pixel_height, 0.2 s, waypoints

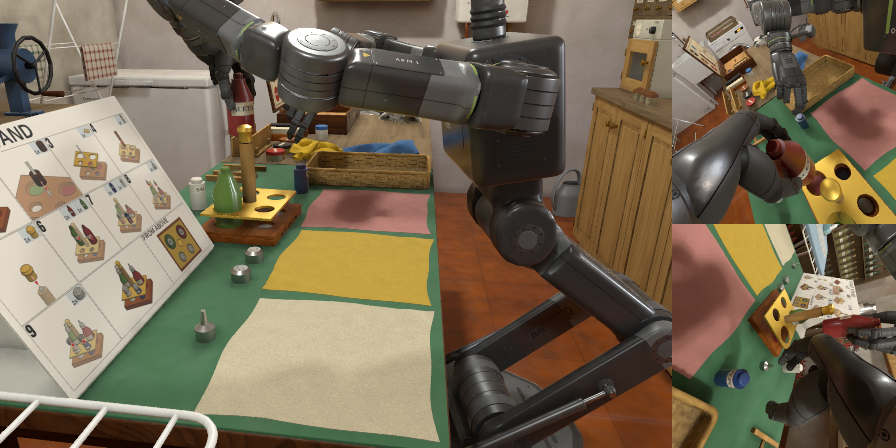R -85 245 1212, -46 88 9, -20 0 -98, 53, tips 15 13 124, 24 81 125, 6 81 125, -10 40 66, -22 39 60. L -185 149 1046, 20 98 -6, -31 0 -95, 44, tips 15 -14 124, 24 -73 126, 6 -73 125, -10 -43 56, -22 -42 50. Base. Camera 385, 0 36 93, 100 0 0

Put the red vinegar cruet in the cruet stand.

R298132141500500500500t500500500i500500500m500500500r500500500l500500500 L239122195501501500485t502473495i498514497m500512496r500501500l501500500
